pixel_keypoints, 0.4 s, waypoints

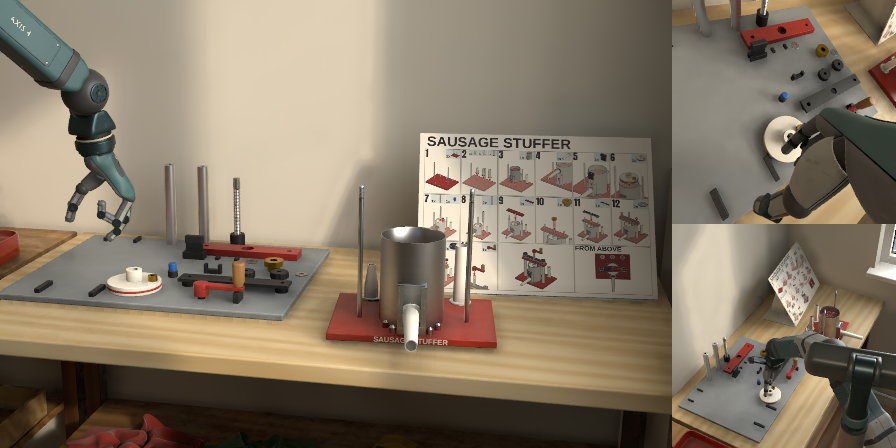R -417 2 1627, -51 83 23, 84 43 32, 39, tips 15 9 124, 15 83 125, 6 43 75. Base. Camera 1391, 1 -97 -25

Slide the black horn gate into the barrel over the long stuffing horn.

R315406522283481543308494538t500510500i501490500m500500499 B500500500
